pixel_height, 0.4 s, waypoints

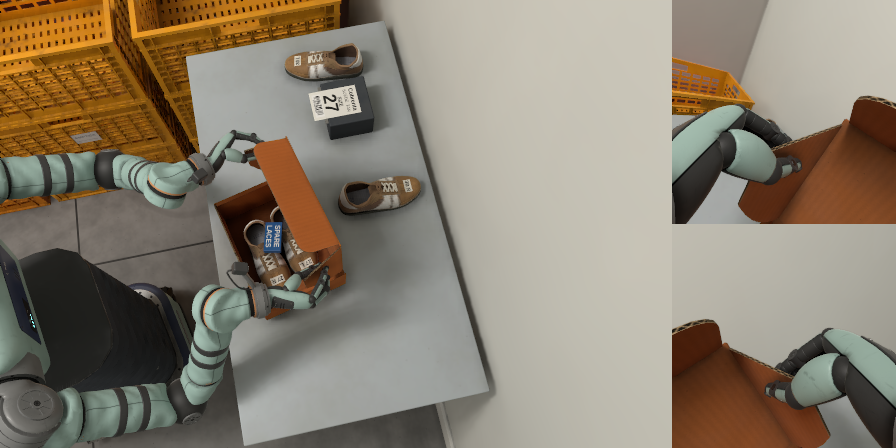R -32 1030 243, 57 32 76, 81 -3 -59, 0, tips 15 33 104, 18 44 106, 4 43 104. L -150 1032 489, 95 32 -3, -4 2 -100, 0, tips 14 -35 104, 19 -45 105, 5 -45 104. Base. Camera 1266, 0 95 31, 100 0 0

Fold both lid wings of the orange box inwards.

R313260233502511497500t501525487i498481490m501493496 L265161233501487497500t502477488i498516492m499509496 B500500500
